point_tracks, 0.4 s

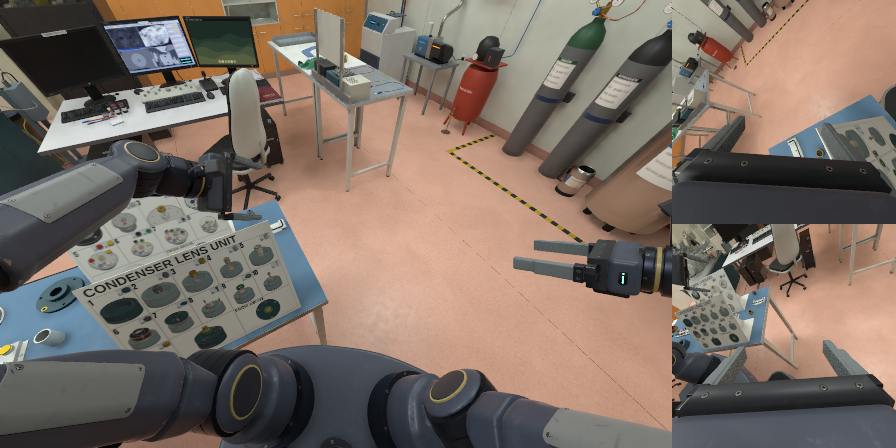R 361 55 425, -60 -6 80, 79 -20 58, 110. L -190 -77 549, 56 4 83, 0 100 -5, 110. Base. Camera 727, 0 -64 -77
0: (640.0, 266.7, 0.330)
1: (520.5, 263.4, 0.388)
2: (541.8, 244.0, 0.463)
10: (202.2, 181.2, 0.450)
11: (254.3, 218.0, 0.546)
12: (255.0, 163.5, 0.552)
base: (0.000, 0.000, 0.000)

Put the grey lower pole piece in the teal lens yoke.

0: (639.6, 266.6, 0.330)
1: (520.3, 263.3, 0.388)
2: (541.6, 243.9, 0.463)
10: (200.2, 159.4, 0.484)
11: (233.7, 199.3, 0.598)
12: (259.3, 156.0, 0.578)
